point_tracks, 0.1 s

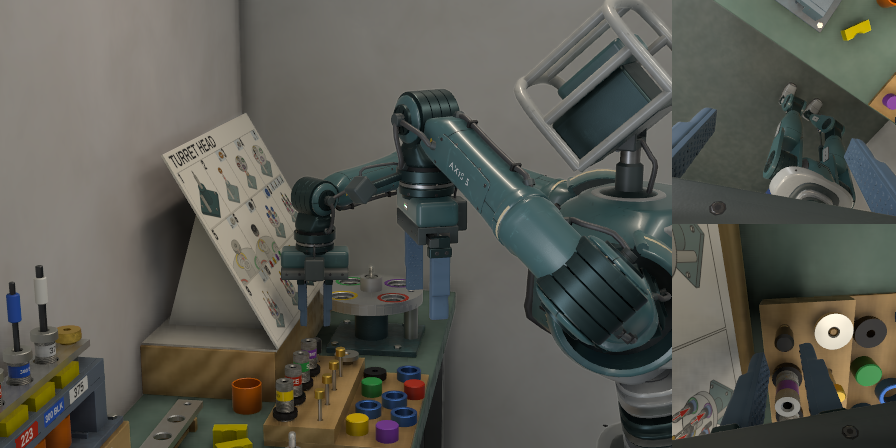R -35 158 1841, 0 97 23, 100 0 0, 27. L 106 82 1287, 2 97 23, -16 -22 96, 110. Base. Camera 1670, -1 -97 -23
0: (313.9, 248.1, 1.813)
1: (300.3, 317.0, 1.841)
2: (328.4, 316.9, 1.841)
10: (425.5, 192.6, 1.260)
11: (412.6, 277.6, 1.350)
12: (439.0, 308.8, 1.225)
base: (0.000, 0.000, 0.000)

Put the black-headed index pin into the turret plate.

0: (313.6, 250.0, 1.814)
1: (300.0, 318.9, 1.842)
2: (328.2, 318.8, 1.842)
10: (425.4, 192.6, 1.260)
11: (412.4, 277.5, 1.350)
12: (438.8, 308.8, 1.225)
